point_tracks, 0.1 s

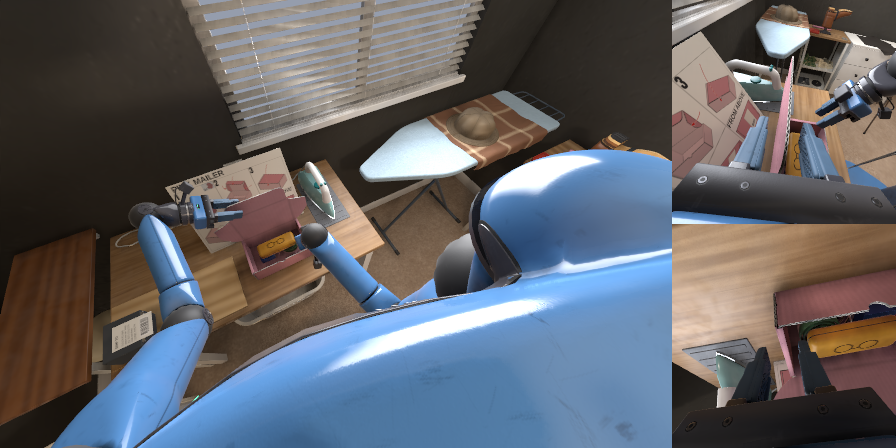R -108 57 845, -21 10 97, -89 40 -24, 36. L -324 -49 728, 79 -13 59, 46 76 -45, 40. Base. Camera 861, 0 -51 -86
0: (309.8, 236.9, 0.729)
1: (313.2, 235.1, 0.852)
2: (299.6, 241.3, 0.839)
10: (192.2, 211.7, 0.657)
11: (237.9, 214.8, 0.715)
12: (233.1, 201.3, 0.742)
base: (0.000, 0.000, 0.000)

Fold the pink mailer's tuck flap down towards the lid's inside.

0: (309.7, 236.9, 0.729)
1: (313.2, 235.2, 0.852)
2: (299.5, 241.3, 0.839)
10: (193.4, 211.8, 0.659)
11: (238.9, 214.8, 0.717)
12: (234.0, 201.4, 0.744)
